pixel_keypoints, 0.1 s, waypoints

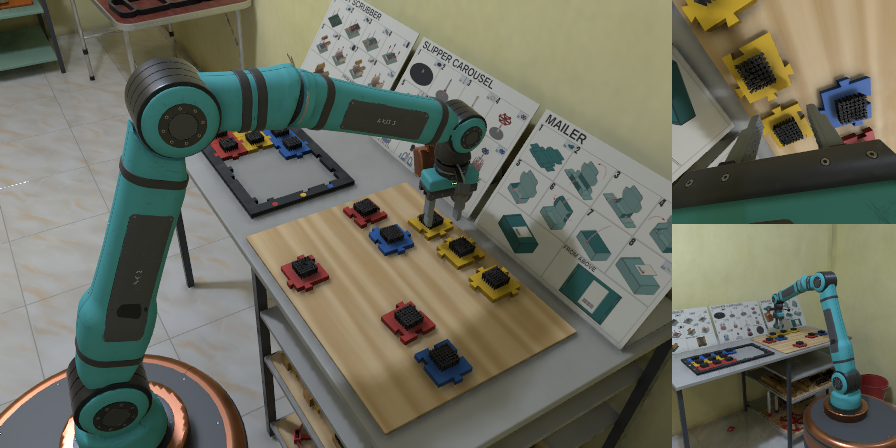R 230 -15 1310, -2 77 64, -94 19 -27, 58. Camera 893, 2 -77 -63

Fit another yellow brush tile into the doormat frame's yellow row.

R636445479641505484612522476
